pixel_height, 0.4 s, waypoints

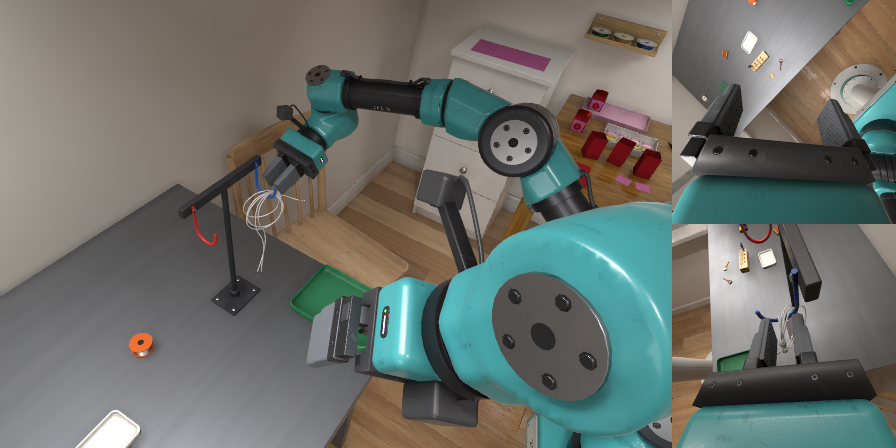R -70 570 714, -59 46 -66, -75 0 67, 22. L 64 313 186, -33 86 38, 94 35 2, 94. Camera 849, 6 69 72, 100 -9 0

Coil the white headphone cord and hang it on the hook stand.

R288170293500500500500
